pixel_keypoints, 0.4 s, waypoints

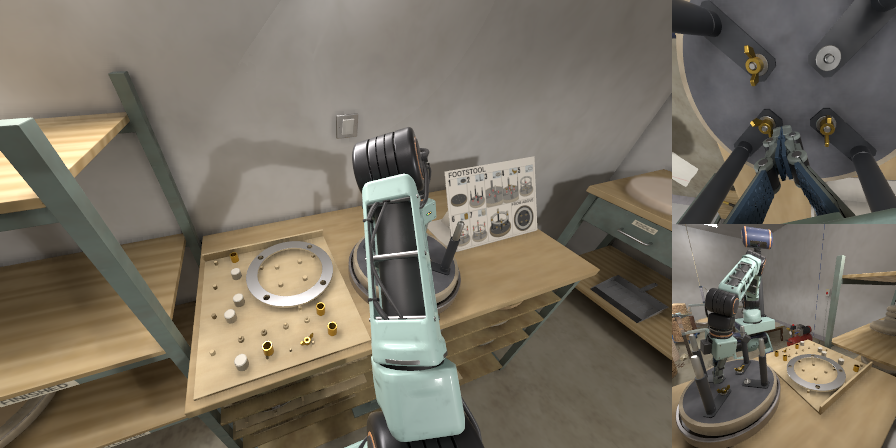R 276 82 841, 25 84 49, -46 -35 82, 0. Base. Camera 681, 0 -79 -61

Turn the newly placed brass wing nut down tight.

R593488447595542449582528478 B500500500
